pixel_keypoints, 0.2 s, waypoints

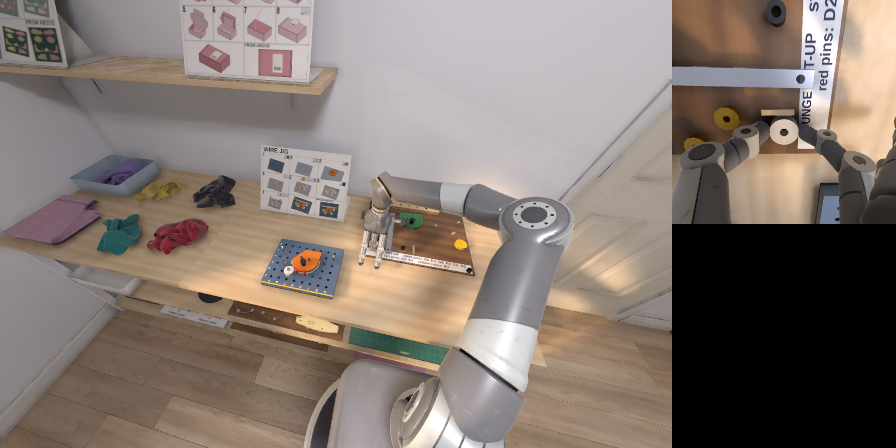R 159 72 933, 0 69 72, -28 69 -66, 34, tips 0 -30 176, 30 124 157, 0 28 178, -30 125 157. Base. Camera 758, 0 -69 -72

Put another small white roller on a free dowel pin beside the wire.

R541494500538519494536530507t500504500i500500500m500495500r500500501 B500500500
